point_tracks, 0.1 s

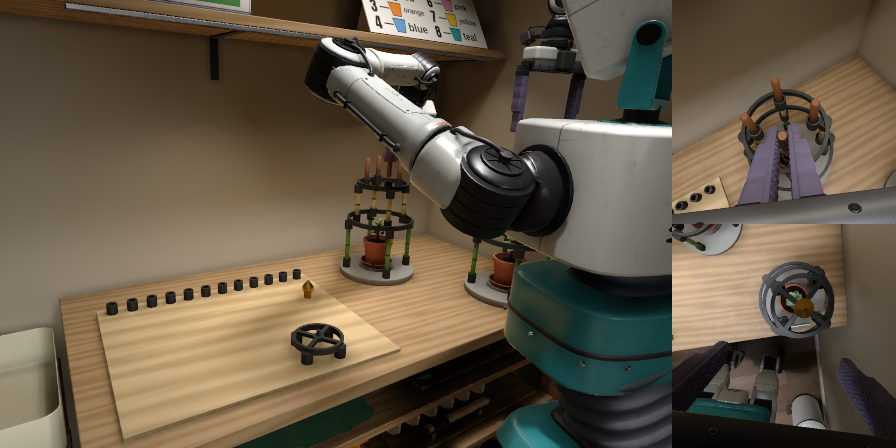R 463 -216 1002, -5 96 28, 96 -3 28, 128. L 140 -174 1144, -14 55 82, 98 0 17, 11. Base. Camera 483, 5 -96 -28
0: (551.1, 70.2, 0.968)
1: (513.3, 125.8, 0.981)
2: (568.1, 127.5, 1.023)
10: (402.0, 120.2, 1.046)
11: (395.3, 155.1, 1.147)
12: (383.7, 154.8, 1.142)
base: (0.000, 0.000, 0.000)

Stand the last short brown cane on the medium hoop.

0: (551.0, 70.3, 0.969)
1: (513.2, 125.8, 0.982)
2: (568.0, 127.5, 1.023)
10: (401.9, 121.5, 1.047)
11: (393.2, 156.2, 1.147)
12: (385.7, 156.0, 1.143)
